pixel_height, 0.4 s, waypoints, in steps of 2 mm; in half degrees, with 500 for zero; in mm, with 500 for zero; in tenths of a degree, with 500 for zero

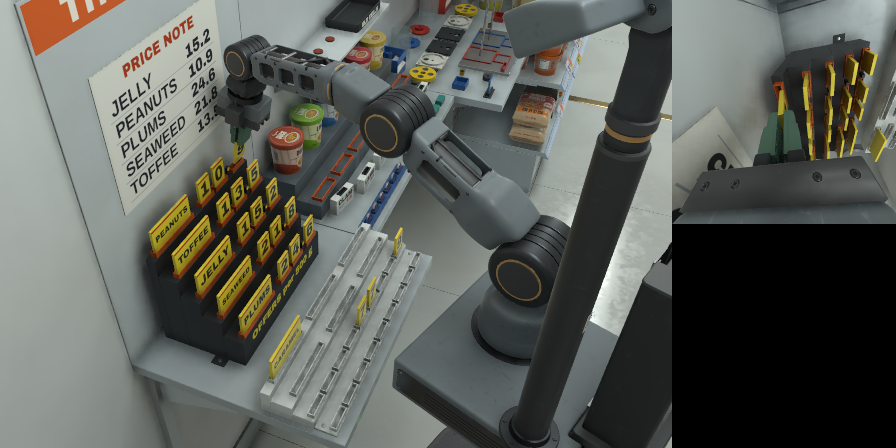R -199 789 1180, -18 98 9, 90 20 -39, 5. Base. Camera 1897, 0 66 75, 100 0 0

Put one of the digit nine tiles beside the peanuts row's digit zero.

R238138549500500501495 B500500500
